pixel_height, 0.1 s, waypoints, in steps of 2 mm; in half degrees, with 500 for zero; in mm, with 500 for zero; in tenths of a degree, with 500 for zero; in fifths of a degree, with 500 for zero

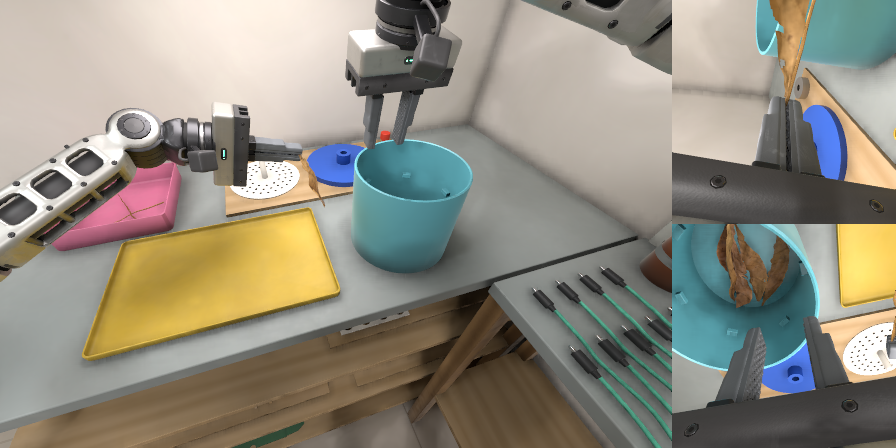R 67 172 360, -4 99 17, -96 1 -28, 32. L -69 223 408, 92 26 31, -25 97 -7, 1. Base. Head -10 43. Camera 1250, 0 69 73, 100 0 0

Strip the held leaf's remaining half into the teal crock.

R345139541500499501500 L293151513500500500499 B500500500 E502500
